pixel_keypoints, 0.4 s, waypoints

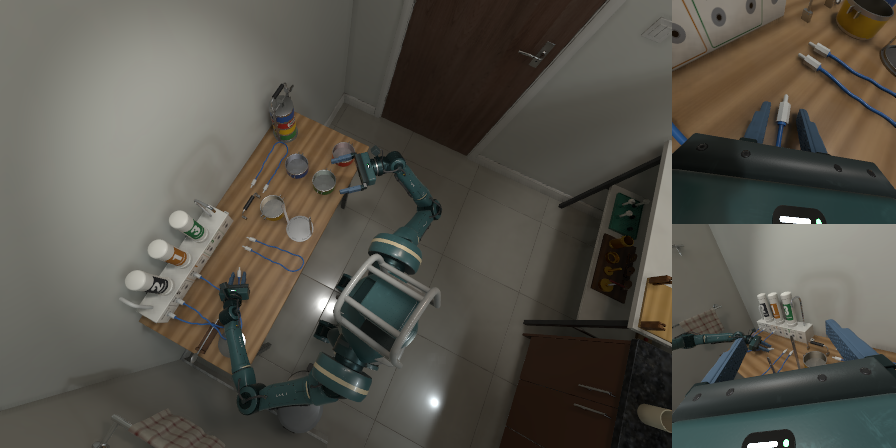R 9 -168 1090, -97 25 -5, -25 -93 28, 110. L -418 221 1334, -9 -59 80, 100 -5 7, 37. Base. Camera 1375, 5 -29 -95

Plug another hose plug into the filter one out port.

L398607500405574499400576501
